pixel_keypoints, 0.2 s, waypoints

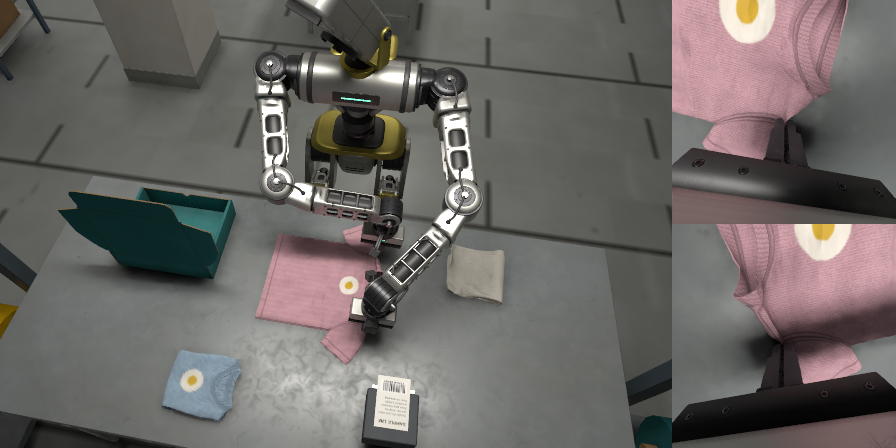R 118 78 1365, -9 52 85, -98 -17 0, 3. L 80 269 1243, -10 53 84, 98 18 0, 3. Base. Camera 1207, 0 -54 -84

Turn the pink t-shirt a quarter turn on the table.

R543505498543539498533537499 L534625497535652498523649498 B500500500
